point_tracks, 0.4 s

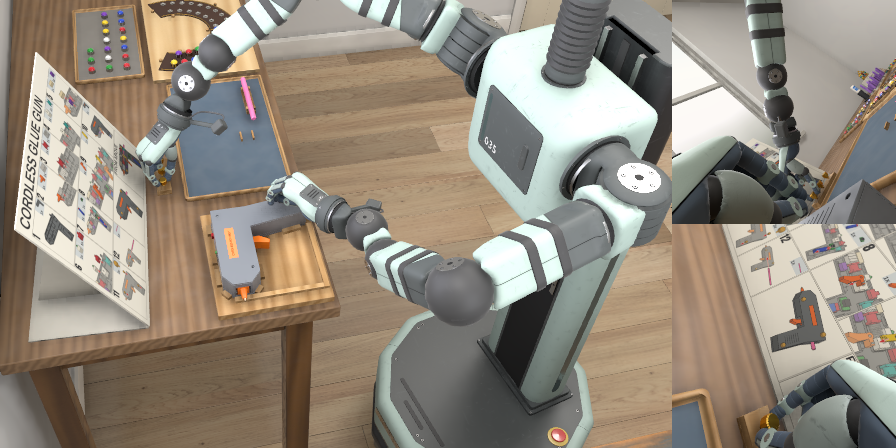R -331 -86 1523, -3 68 73, -74 48 -47, 3, tips 13 28 104, 13 51 106, 6 37 54, -8 35 49. L -99 -50 1434, -61 14 78, 53 81 26, 0, tips 12 -34 104, 18 -42 105, 4 -41 105, -10 -42 102. Base. Camera 1096, 4 -68 -73
0: (152.6, 129.7, 1.435)
1: (166.2, 175.2, 1.529)
2: (155.9, 180.6, 1.518)
3: (0.013, 0.028, 0.104)
4: (0.013, 0.051, 0.106)
5: (0.006, 0.037, 0.054)
6: (-0.008, 0.035, 0.049)
10: (319.3, 182.9, 1.340)
11: (282.9, 199.7, 1.436)
12: (276.8, 190.6, 1.431)
13: (0.012, -0.034, 0.104)
14: (0.018, -0.042, 0.105)
15: (0.004, -0.041, 0.105)
16: (-0.010, -0.042, 0.102)
base: (0.000, 0.000, 0.000)

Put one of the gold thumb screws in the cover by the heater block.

0: (152.6, 127.6, 1.432)
1: (165.5, 173.7, 1.525)
2: (156.6, 178.4, 1.515)
3: (0.014, 0.034, 0.103)
4: (0.014, 0.045, 0.104)
10: (319.0, 183.4, 1.340)
11: (282.7, 200.4, 1.437)
12: (276.5, 191.1, 1.431)
13: (0.013, -0.038, 0.103)
14: (0.018, -0.039, 0.104)
15: (0.004, -0.040, 0.105)
16: (-0.010, -0.043, 0.102)
